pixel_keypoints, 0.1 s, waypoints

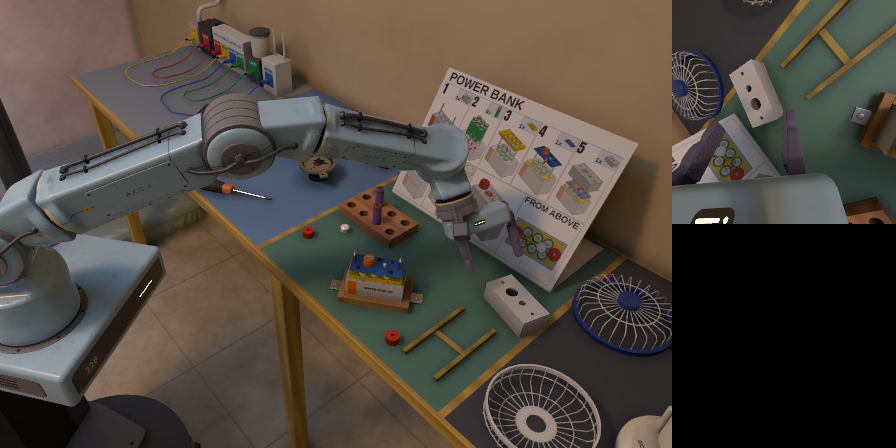R 232 67 908, 32 93 19, -95 32 3, 72. Base. Camera 725, 0 -78 -63

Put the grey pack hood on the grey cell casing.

R620472511669552513625587483 B500500500
